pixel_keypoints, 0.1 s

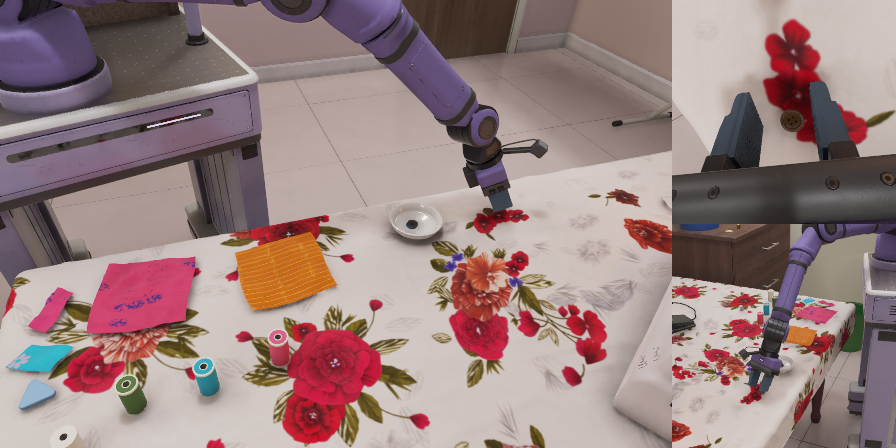R 342 -57 1006, 46 69 56, -3 64 -77, 40. Camera 639, 0 -77 -64

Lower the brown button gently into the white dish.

R643398506
